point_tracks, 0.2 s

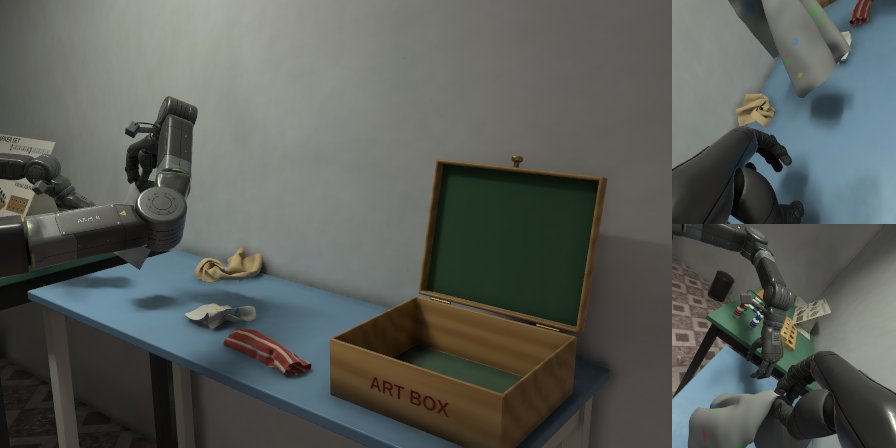R -462 -92 1671, -14 92 38, -74 -35 58, 0, tips 18 47 121, 23 59 125, 6 57 124, -10 43 56, -22 42 51. L -630 53 1822, 1 97 24, -100 3 -9, 43, tips 15 -18 124, 24 -76 125, 6 -76 126, -10 -40 66, -21 -39 59. Base. Camera 615, -1 -97 -25
0: (141.6, 135.0, 1.626)
1: (142.0, 185.2, 1.666)
2: (137.1, 182.5, 1.677)
3: (0.018, 0.047, 0.121)
4: (0.023, 0.059, 0.125)
5: (0.006, 0.057, 0.124)
6: (-0.010, 0.043, 0.056)
7: (-0.022, 0.042, 0.051)
10: (86.0, 198.1, 1.793)
11: (77.9, 244.1, 1.819)
12: (103.0, 243.2, 1.825)
13: (0.015, -0.018, 0.124)
14: (0.024, -0.076, 0.125)
15: (0.006, -0.076, 0.126)
16: (-0.010, -0.040, 0.066)
17: (-0.021, -0.039, 0.059)
base: (0.000, 0.000, 0.000)

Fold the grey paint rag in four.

0: (142.9, 135.2, 1.623)
1: (143.2, 185.5, 1.663)
2: (138.3, 182.7, 1.674)
3: (0.017, 0.057, 0.117)
4: (0.023, 0.051, 0.121)
5: (0.006, 0.050, 0.121)
6: (-0.010, 0.042, 0.056)
7: (-0.021, 0.041, 0.052)
10: (86.7, 197.9, 1.789)
11: (78.5, 243.9, 1.816)
12: (103.7, 243.1, 1.822)
15: (0.006, -0.075, 0.126)
17: (-0.022, -0.039, 0.059)
